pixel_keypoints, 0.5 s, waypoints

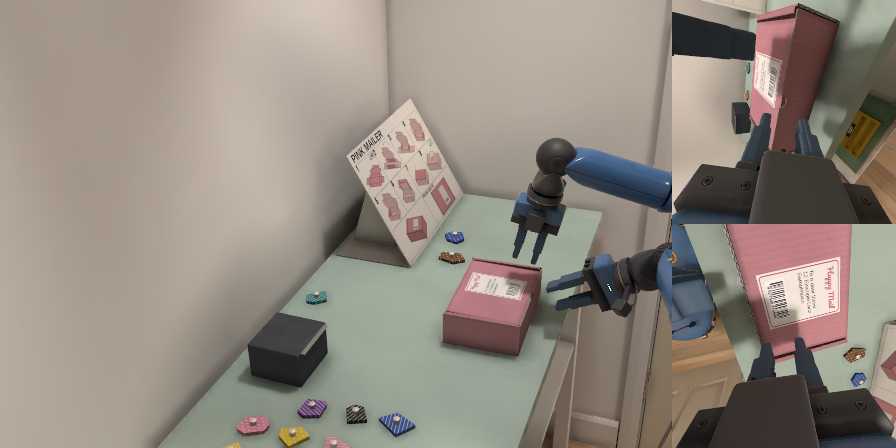R 391 61 1677, -13 84 52, -91 -31 27, 27. L 436 140 1602, -79 30 54, 48 85 23, 32. Base. Camera 964, -6 -89 -45

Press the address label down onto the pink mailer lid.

R719419535721501532686484536 L784541452741607455717562457 B500500500
